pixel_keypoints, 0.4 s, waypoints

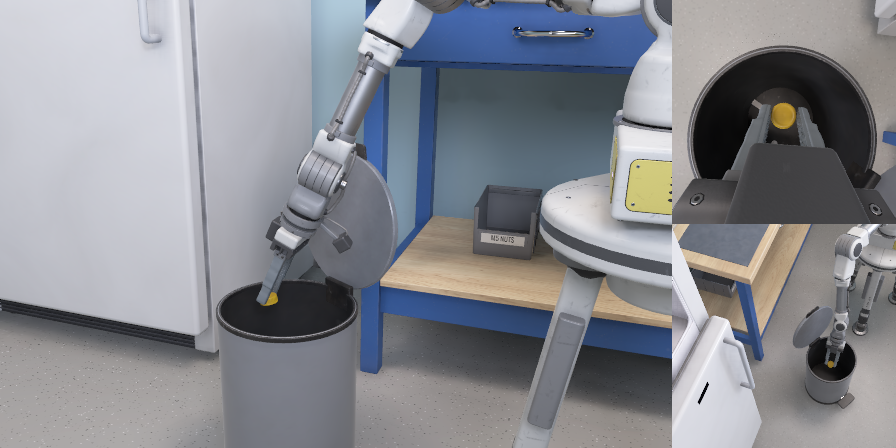R -118 119 1206, -39 82 41, 33 -29 90, 31. Camera 607, 0 -95 -31

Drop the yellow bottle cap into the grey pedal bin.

R457533501427625501437610497
